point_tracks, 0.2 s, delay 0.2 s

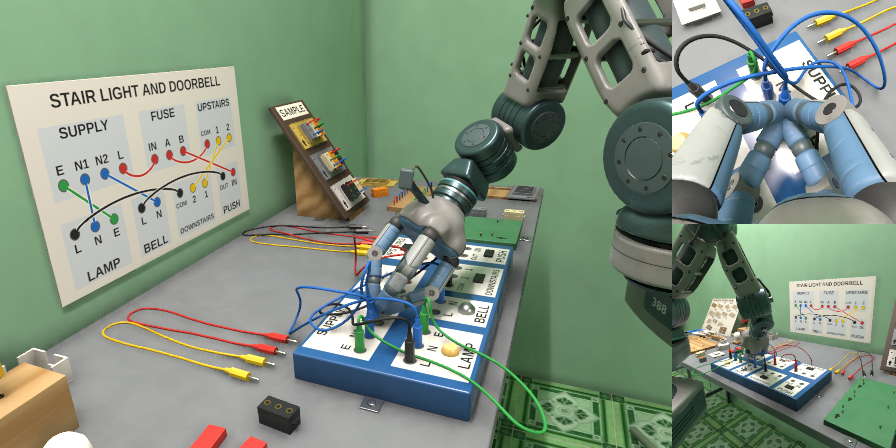R 67 101 677, -58 79 -19, -1 23 97, 1, tips 0 -12 159, 13 0 160, 0 8 158, -10 0 157. Base. Camera 396, -5 -94 -33
0: (432.4, 227.3, 0.700)
1: (385.2, 296.7, 0.667)
2: (383.5, 298.0, 0.687)
3: (0.000, -0.012, 0.159)
4: (0.013, 0.000, 0.160)
5: (0.000, 0.008, 0.158)
6: (-0.010, 0.000, 0.157)
base: (0.000, 0.000, 0.000)

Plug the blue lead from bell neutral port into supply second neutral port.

0: (435.2, 226.5, 0.705)
1: (388.6, 295.5, 0.672)
2: (386.9, 296.7, 0.692)
3: (0.000, 0.004, 0.150)
4: (-0.012, 0.000, 0.145)
5: (0.000, -0.011, 0.146)
6: (0.008, 0.000, 0.146)
